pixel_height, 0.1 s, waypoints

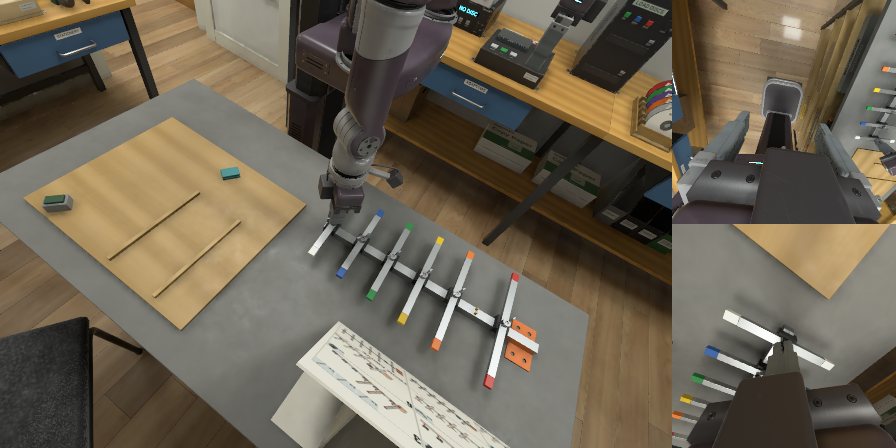R 86 533 390, 0 100 -1, -18 1 98, 2. L 478 271 672, 0 100 0, -55 0 -83, 94. Base. Camera 593, 13 81 57, 99 -16 0

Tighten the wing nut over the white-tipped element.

R335216060500578498498 L539052321500500500500 B501500500
